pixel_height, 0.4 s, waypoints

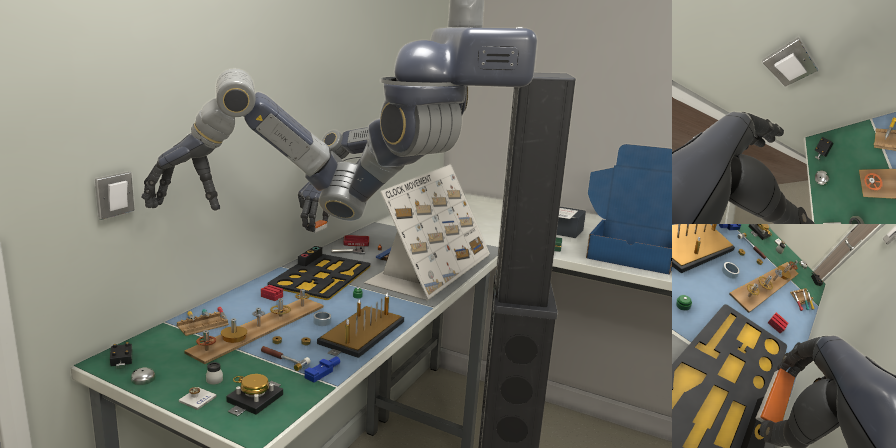R -44 528 1699, -2 100 1, -52 -1 -85, 58, tips 15 10 124, 23 83 126, 7 83 125, -10 42 56, -22 41 51. L -277 314 1131, 0 100 0, 97 0 -23, 96, tips 15 12 123, 21 -106 124, 4 -106 125, -13 -107 122, -28 -104 102. Base. Camera 666, 0 30 95, 100 -2 0

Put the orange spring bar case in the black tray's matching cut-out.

R320246059499490498485t501515499i499493500m500492499r500500500l500500500 L185201352500500500500 B500500500
